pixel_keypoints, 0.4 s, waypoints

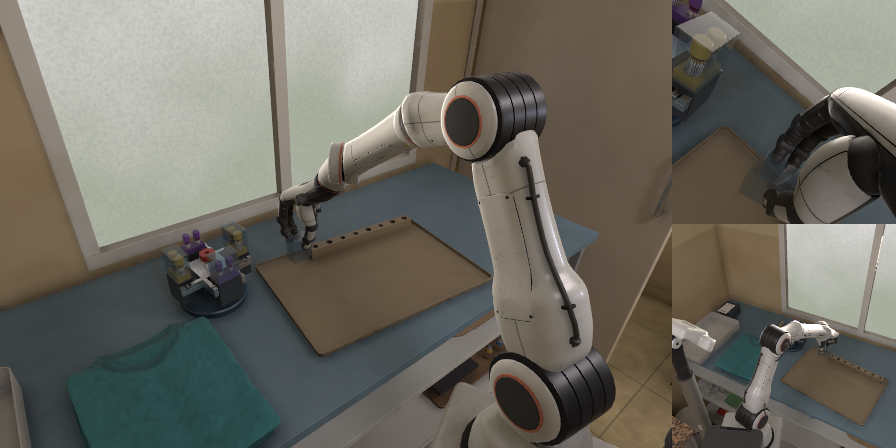R -95 39 1123, -3 84 54, -68 -42 60, 30, tips 21 42 176, 33 93 178, 8 93 177, -14 60 80, -31 59 72. Base. Camera 709, 1 -85 -52

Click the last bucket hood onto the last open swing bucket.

R443401436449472443441464436t504532489i498484495m500486494r500500500l501500501 B500500500
